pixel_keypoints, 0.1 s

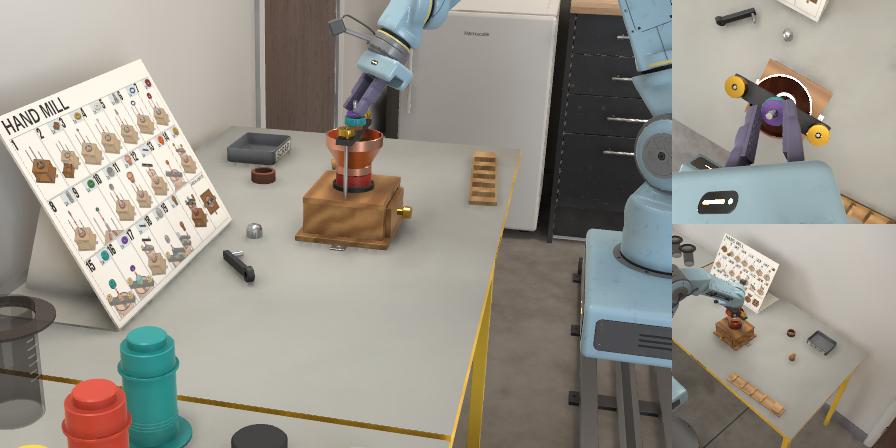R 27 -191 1510, -55 84 4, -43 -32 84, 25. Base. Camera 1312, 2 -94 -35

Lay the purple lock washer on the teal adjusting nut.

R557228501518324508513319493 B500500500
